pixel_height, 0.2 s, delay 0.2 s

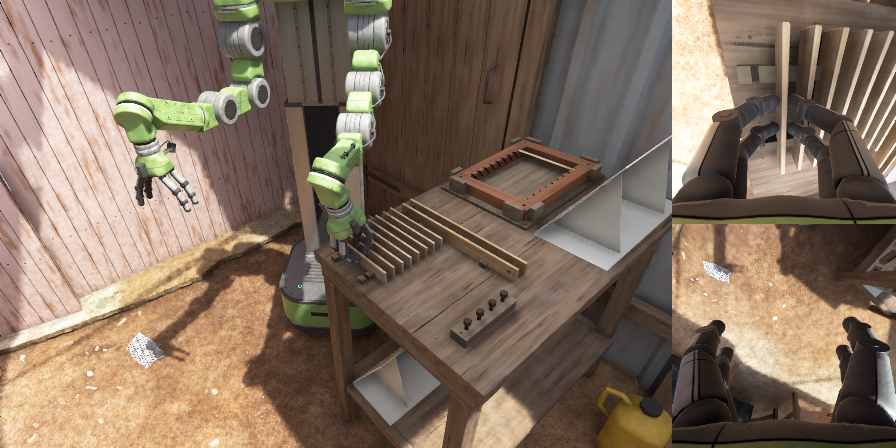R -502 582 948, 0 100 0, 96 0 -29, 126, tips 18 -74 147, 18 74 147, -18 74 147, -18 -74 147. L 4 683 813, 21 97 15, 78 -26 57, 7, tips 19 11 147, 18 -13 147, -18 -13 146, -18 12 147. Base. Camera 722, -4 59 81, 100 7 0

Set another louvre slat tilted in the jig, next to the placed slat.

R167200140 L356250037500500500493t500491497i500510496m500510496r500489495 B500500500
